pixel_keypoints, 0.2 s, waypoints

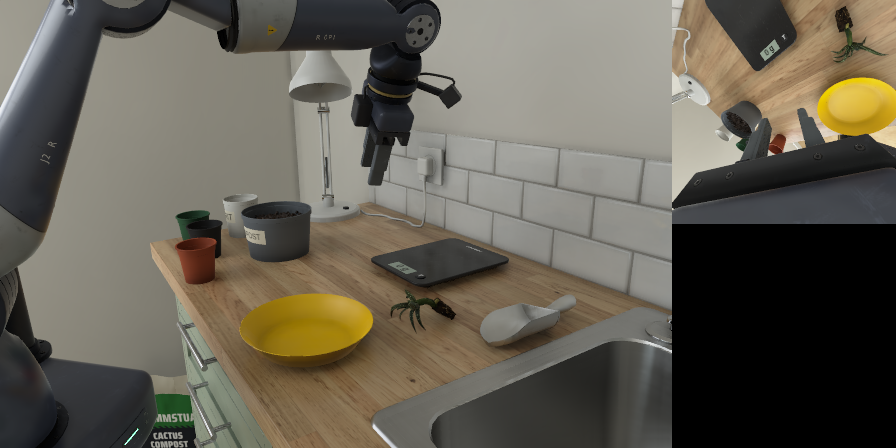R 55 -86 800, -15 77 62, 17 64 -75, 40. Camera 377, -5 -96 -28

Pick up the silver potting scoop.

R574329500565425495580454491
